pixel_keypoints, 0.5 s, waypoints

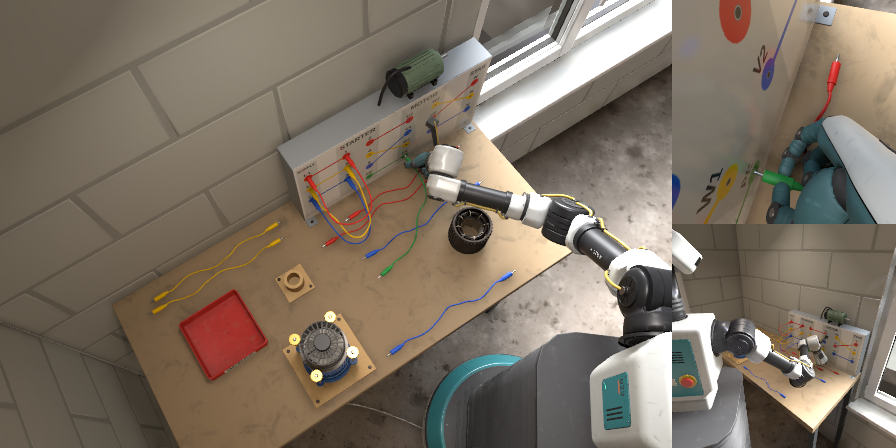R 208 -167 1562, -67 13 73, 70 -23 68, 0, tips 19 35 106, 21 56 109, 6 45 63, -10 43 56, -22 42 51. Base. Camera 1418, -5 -39 -92

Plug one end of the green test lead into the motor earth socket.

R603394499569408502571407498t504527481i504474477m500500501r500500501l501500500 B500500500
